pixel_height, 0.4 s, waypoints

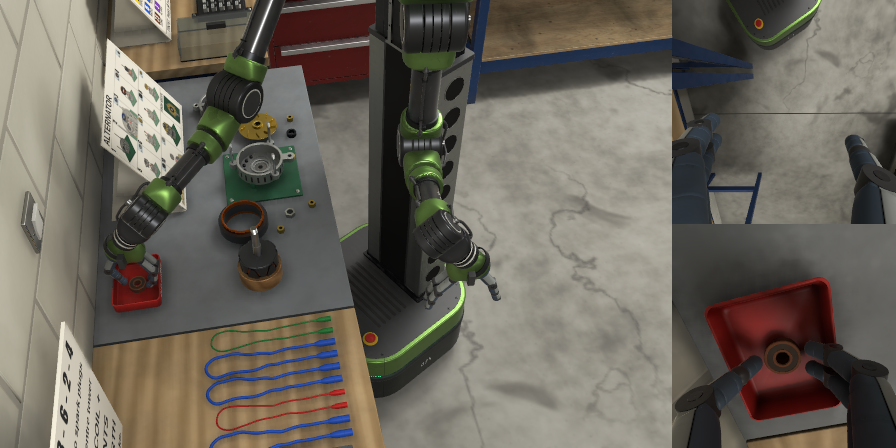R -510 1409 1045, 1 100 0, 100 -1 2, 44, tips 0 -32 145, 12 30 147, -12 30 147. L 238 1339 930, 0 100 0, 100 0 6, 126, tips 0 75 145, 12 -74 147, -12 -74 147. Base. Camera 1439, -2 76 65, 100 3 0

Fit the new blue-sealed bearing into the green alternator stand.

R135277037500500500503t500499500i500502499m500501500 L461297100 B500500500
